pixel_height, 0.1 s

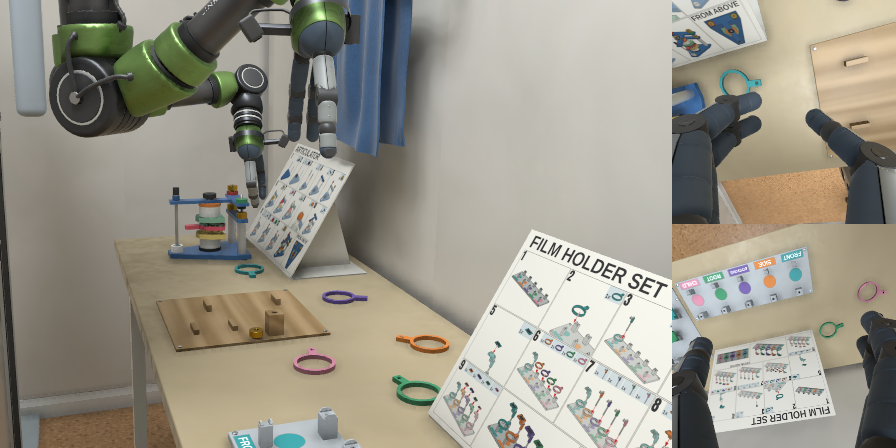R -21 80 815, -1 100 0, -21 -1 98, 126, tips 0 -75 146, 12 74 147, -12 74 147. L -164 282 1531, 11 99 10, 3 10 -99, 39, tips 0 28 146, 12 -28 147, -12 -27 146. Base. Camera 481, 1 22 98, 100 -3 0

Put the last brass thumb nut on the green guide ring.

R313135401t500500500i500500500m500500500 L260210178492480510499t500500500i500500500m500500500 B500500500
